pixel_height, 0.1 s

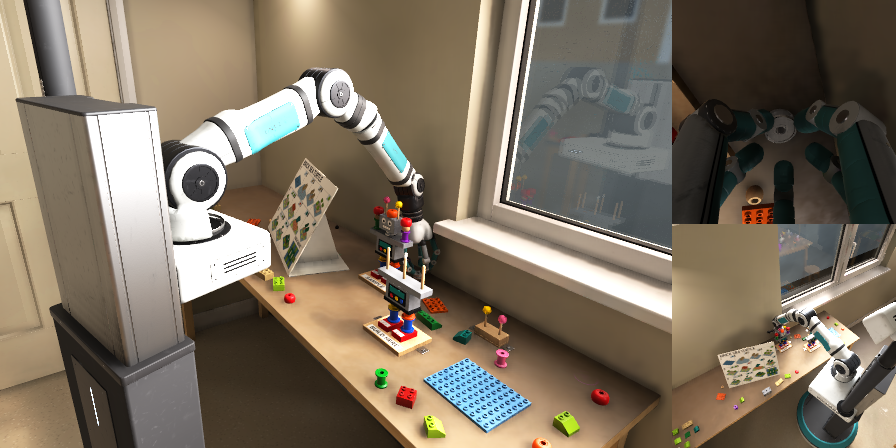R 255 582 1204, 18 98 -4, 77 -17 -62, 38, tips 0 -27 147, 26 -8 146, 16 22 147, -16 22 147, -25 -8 147. Base. Camera 619, 0 35 94, 100 -1 0

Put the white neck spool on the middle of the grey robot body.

R418268028500500500501t500500500i500500500m500500500r500500500l500500500 B500500500
